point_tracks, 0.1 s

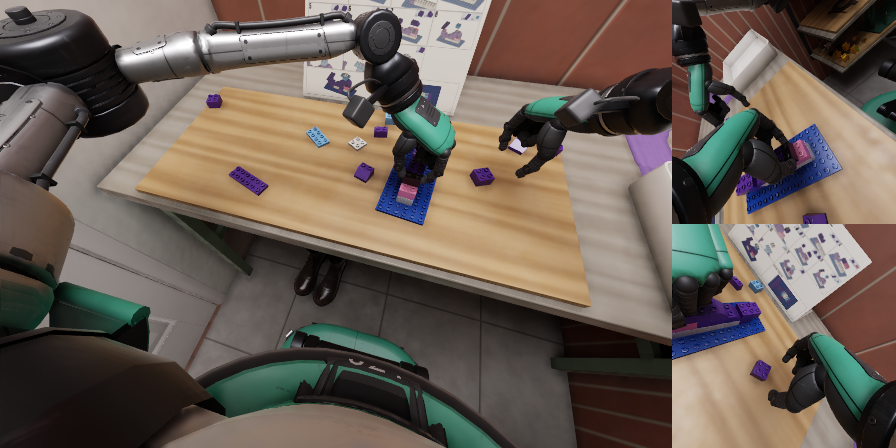R 320 -120 426, 5 48 88, -15 -86 48, 32, tips 16 15 124, 15 79 125, 6 43 74, -10 40 66, -22 39 60. L 142 -88 431, 3 47 88, -92 -33 21, 15, tips 15 -26 124, 15 -66 125, 6 -45 62, -10 -43 56, -22 -41 51. Base. Camera 421, -4 -49 -87
0: (566.8, 91.7, 0.321)
1: (520.1, 166.9, 0.413)
2: (505.5, 145.9, 0.438)
3: (0.016, 0.015, 0.124)
4: (0.015, 0.079, 0.125)
5: (0.006, 0.043, 0.074)
6: (-0.010, 0.040, 0.066)
7: (-0.022, 0.039, 0.060)
10: (435.8, 117.7, 0.324)
11: (403.8, 171.7, 0.434)
12: (422.9, 177.2, 0.427)
13: (0.015, -0.026, 0.124)
14: (0.015, -0.066, 0.125)
15: (0.006, -0.045, 0.062)
16: (-0.010, -0.043, 0.056)
17: (-0.022, -0.041, 0.051)
base: (0.000, 0.000, 0.000)

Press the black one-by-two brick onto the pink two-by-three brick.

0: (566.6, 91.9, 0.321)
1: (520.0, 167.0, 0.414)
2: (505.4, 146.0, 0.439)
7: (-0.021, 0.039, 0.060)
10: (434.4, 120.7, 0.329)
11: (407.0, 174.6, 0.437)
12: (417.8, 177.7, 0.433)
13: (0.017, -0.048, 0.117)
14: (0.018, -0.046, 0.118)
17: (-0.021, -0.042, 0.051)
